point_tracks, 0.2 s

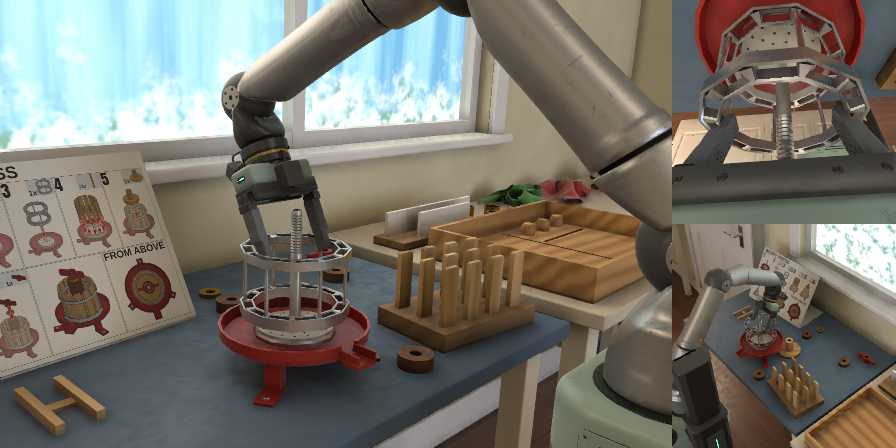R -56 33 957, 30 95 -11, 70 -14 70, 97. Base. Camera 434, 3 -97 -23
0: (269.0, 165.9, 0.970)
1: (261.7, 254.4, 0.916)
2: (324.2, 240.4, 0.998)
base: (0.000, 0.000, 0.000)

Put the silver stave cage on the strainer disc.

0: (268.3, 176.0, 0.974)
1: (257.7, 265.4, 0.915)
2: (327.0, 249.0, 1.006)
